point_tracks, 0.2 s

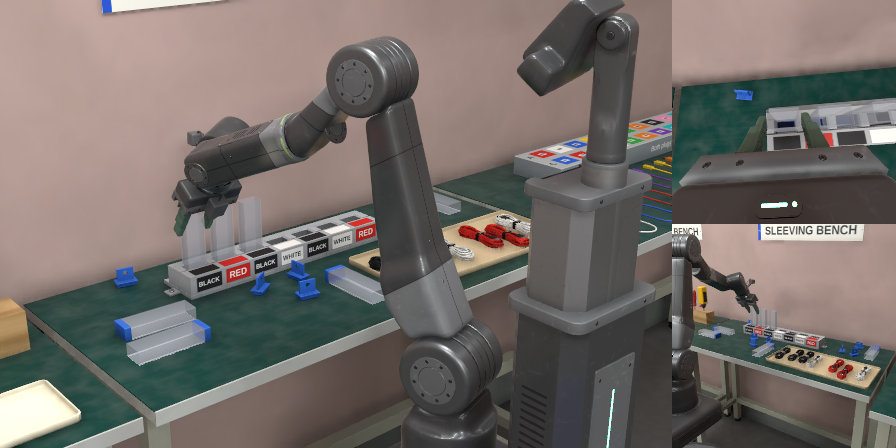R -263 1 1753, -36 60 71, 77 -23 59, 49. Base. Camera 739, -1 -94 -35
0: (210.1, 182.5, 1.668)
1: (176.2, 228.1, 1.732)
2: (208.3, 219.4, 1.773)
base: (0.000, 0.000, 0.000)

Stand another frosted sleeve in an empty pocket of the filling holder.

0: (210.9, 177.6, 1.661)
1: (176.9, 223.7, 1.726)
2: (209.1, 215.0, 1.767)
